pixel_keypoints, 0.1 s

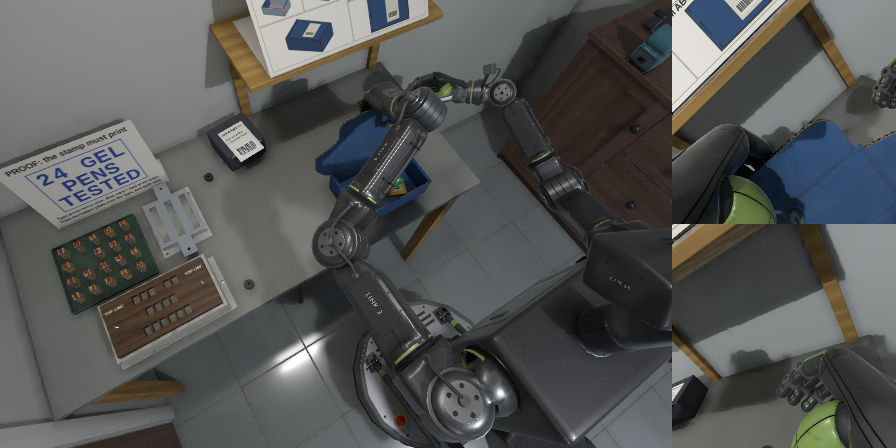R 216 -341 1011, -86 46 21, -37 -86 36, 48, tips 15 16 124, 21 78 126, 4 78 126, -12 79 122, -28 81 110. L 109 -258 887, -14 26 96, 39 90 -19, 22, tips 15 -29 124, 21 -65 125, 4 -66 125, -13 -66 122, -28 -68 109. Base. Camera 1668, 6 -40 -91

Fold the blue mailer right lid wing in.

R614284501580332499569303502t500500500i500500500r500500500l500500500 L562297517550350516544333514t500497500i500504500m500505500r500505500l500506500 B500500500
